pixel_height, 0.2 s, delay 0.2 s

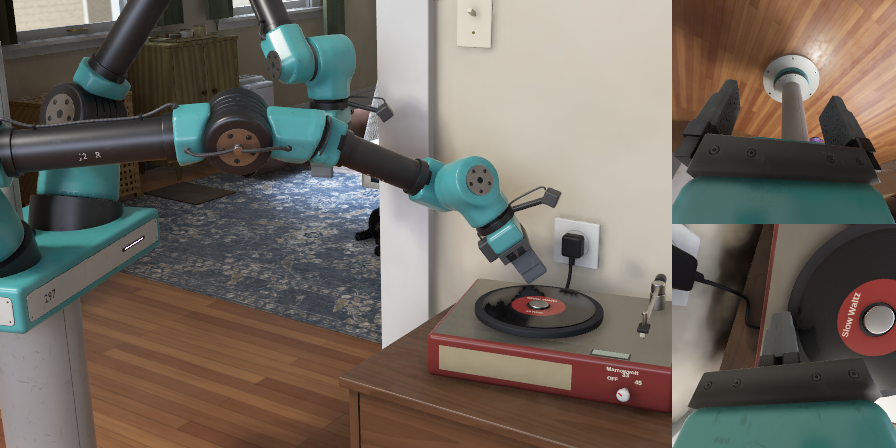R 315 547 1505, 59 81 -6, -10 0 -100, 0. L -20 394 1681, 0 100 0, -29 0 -96, 94. Camera 653, -1 29 96, 100 3 0

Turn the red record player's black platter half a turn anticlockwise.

R532273102500500500501
